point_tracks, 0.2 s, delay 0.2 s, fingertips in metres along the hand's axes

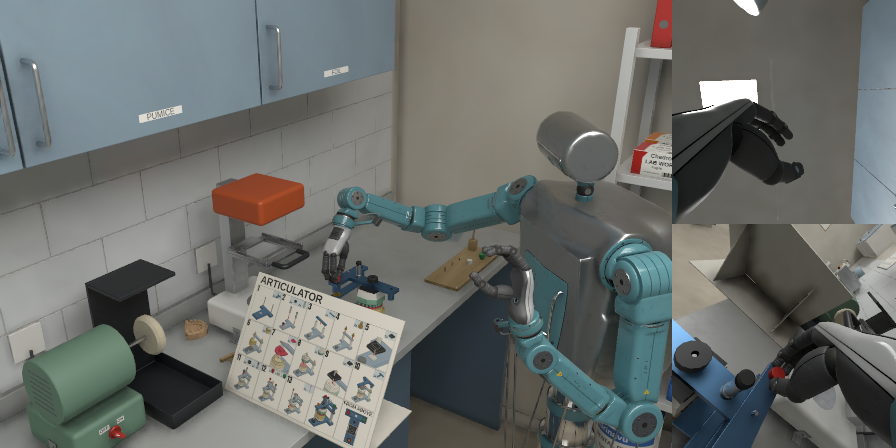R 1 145 1843, 1 94 35, -56 30 -77, 13, tips 15 33 124, 24 62 125, 6 62 125. L 280 77 1252, -85 -43 -30, -48 86 14, 36, tips 15 -21 124, 24 -72 126, 6 -72 125. Base. Camera 1896, -2 -92 -38
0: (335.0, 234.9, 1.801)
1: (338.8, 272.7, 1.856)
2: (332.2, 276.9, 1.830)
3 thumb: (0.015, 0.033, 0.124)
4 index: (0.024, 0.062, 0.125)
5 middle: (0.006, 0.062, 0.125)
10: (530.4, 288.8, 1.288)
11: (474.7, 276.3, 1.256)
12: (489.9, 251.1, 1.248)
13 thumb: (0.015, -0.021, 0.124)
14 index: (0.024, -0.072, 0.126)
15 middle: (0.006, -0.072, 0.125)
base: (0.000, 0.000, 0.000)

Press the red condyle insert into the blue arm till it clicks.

0: (335.0, 233.8, 1.799)
1: (337.6, 272.5, 1.849)
2: (333.6, 275.0, 1.834)
3 thumb: (0.019, 0.063, 0.111)
4 index: (0.022, 0.047, 0.119)
5 middle: (0.006, 0.046, 0.118)
10: (530.4, 288.7, 1.288)
11: (474.7, 276.3, 1.256)
12: (489.9, 251.1, 1.248)
